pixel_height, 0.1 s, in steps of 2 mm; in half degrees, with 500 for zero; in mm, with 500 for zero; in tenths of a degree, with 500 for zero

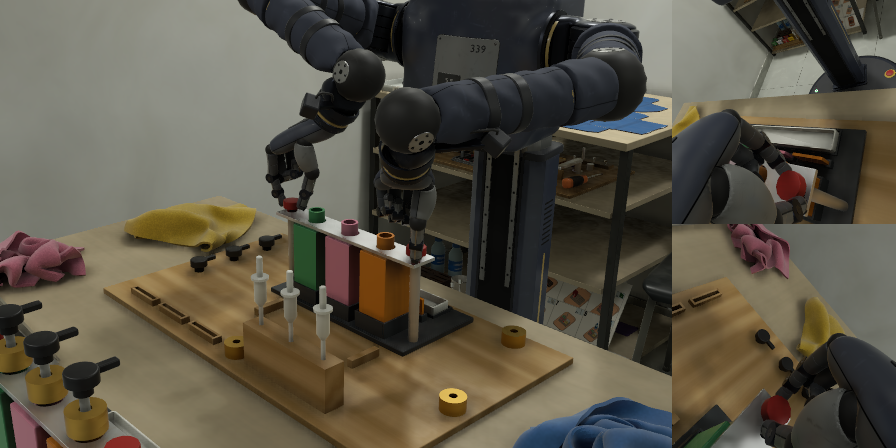R -66 414 1213, 0 100 0, -87 0 49, 10, tips 17 29 124, 15 63 125, 6 45 63, -10 43 56, -22 42 51. L 104 416 1028, -1 100 1, -10 1 -99, 10, tips 16 -29 124, 15 -64 125, 7 -45 62, -10 -43 56, -22 -41 51. Base. Camera 1371, 0 35 94, 100 0 0

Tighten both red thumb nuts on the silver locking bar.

R292198478500504500490t505536484i508463481m500500500r500500500l501499501 L415245478499504499490t504463483i507534483m500500500r500500500l501501500 B500500500
